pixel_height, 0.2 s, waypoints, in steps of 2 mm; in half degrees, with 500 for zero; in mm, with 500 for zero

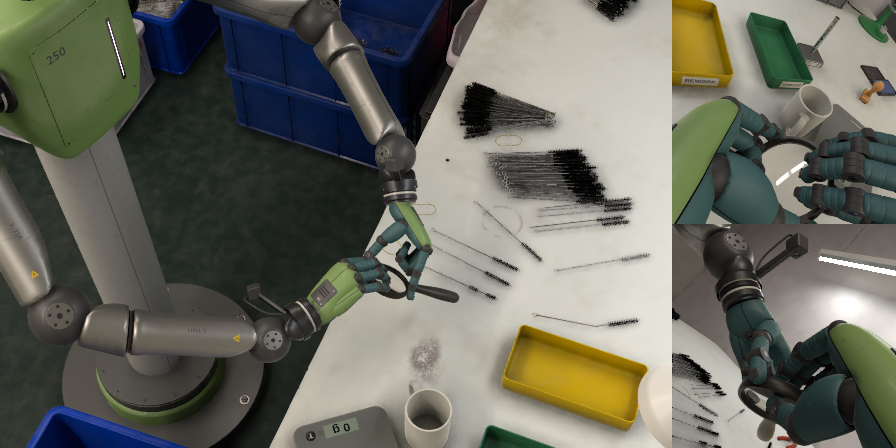R 15 1342 898, 71 57 42, 43 -82 39, 7, tips 16 38 123, 21 60 125, 4 60 124, -12 59 122, -28 58 109. L 44 1349 901, -53 48 -70, -84 -22 49, 58, tips 15 3 124, 15 -94 127, 6 -44 63, -11 -43 56, -22 -42 51. Camera 2227, -3 80 60, 100 4 0

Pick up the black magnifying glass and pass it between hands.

R373278443500501500493t502523490i500484494m500495498r500496498l500500500 L392268445501500498501t500501501i500499500m500500500r500500500l501500500
